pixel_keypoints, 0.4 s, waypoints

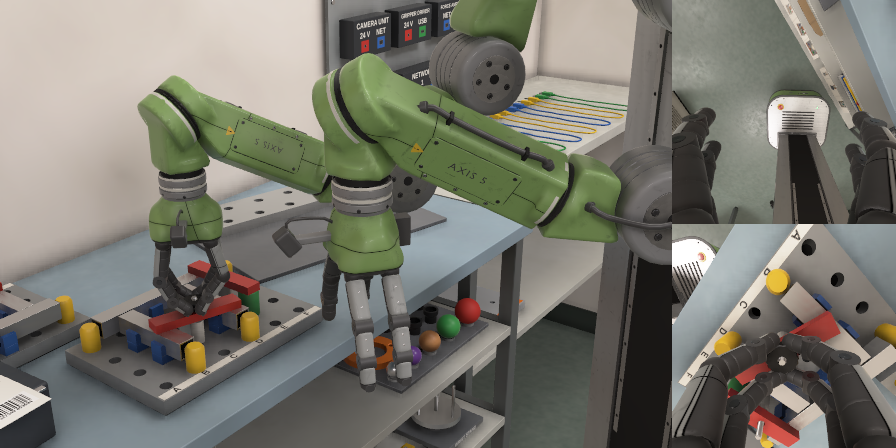R -190 100 1145, 2 93 37, -100 5 -7, 1, tips 20 -11 146, 18 6 146, -18 7 145, -18 -2 145. L 29 120 905, 2 93 38, -26 -36 90, 126, tips 18 74 147, 18 -74 147, -18 -74 147, -18 74 147. Base. Camera 606, -2 -93 -38

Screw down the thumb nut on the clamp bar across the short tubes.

R351483498364609497352607501t499513494i500481491m500485493r500514493 L526512500509623500549722500 B500500500
